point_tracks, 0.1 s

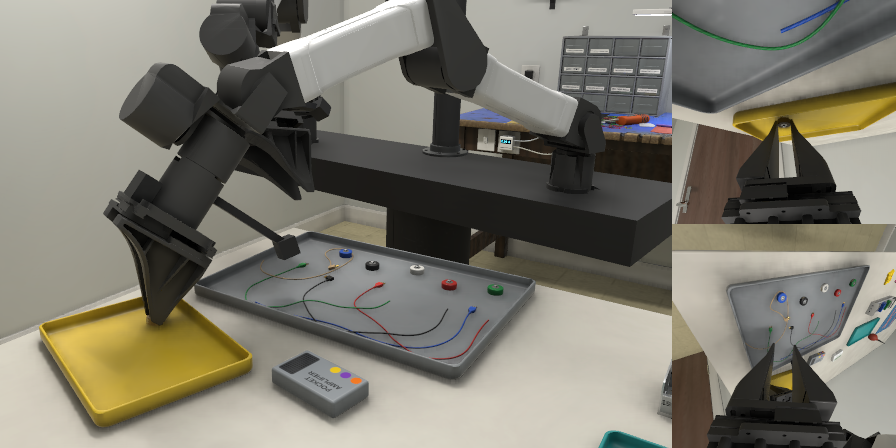R -44 -47 782, 28 94 -21, 64 -34 -69, 25. L -183 89 621, -52 85 -11, 53 21 -82, 17. Camera 294, -1 -95 -31
0: (277.3, 104.3, 0.808)
1: (290.8, 193.3, 0.797)
2: (311.4, 180.1, 0.767)
10: (220.4, 210.8, 0.635)
11: (163.1, 315.2, 0.606)
12: (153.0, 303.5, 0.636)

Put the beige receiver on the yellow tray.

0: (277.0, 103.2, 0.809)
1: (290.6, 192.1, 0.799)
2: (311.2, 178.8, 0.769)
10: (220.0, 211.5, 0.635)
11: (161.3, 314.1, 0.610)
12: (153.9, 305.6, 0.632)
